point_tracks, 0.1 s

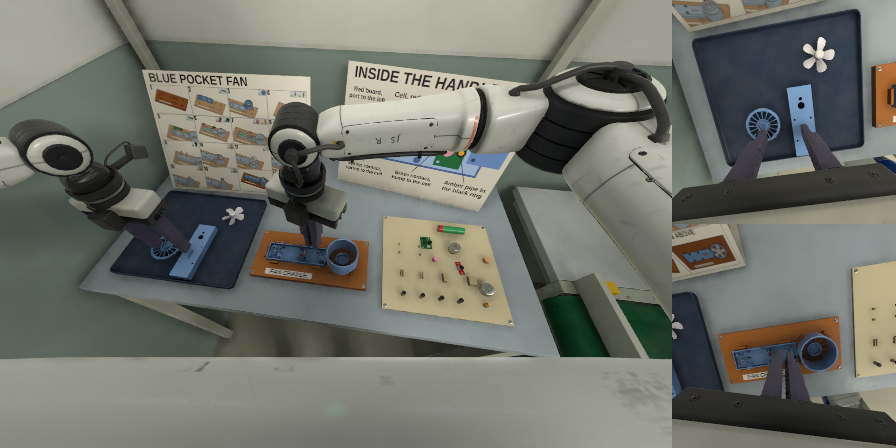R -50 38 493, 0 57 82, 91 35 -24, 6. L -383 46 515, 0 58 82, 99 12 -9, 62. Base. Head 0 55. Camera 493, 0 -57 -82
0: (306.9, 205.4, 0.394)
1: (307.2, 238.0, 0.496)
2: (317.6, 242.3, 0.490)
10: (129.4, 210.7, 0.417)
11: (185.2, 245.4, 0.512)
12: (152.4, 240.8, 0.519)
base: (0.000, 0.000, 0.000)
head: (0.000, 0.960)

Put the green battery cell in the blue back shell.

0: (320.8, 200.3, 0.391)
1: (319.6, 232.6, 0.495)
2: (328.6, 240.1, 0.484)
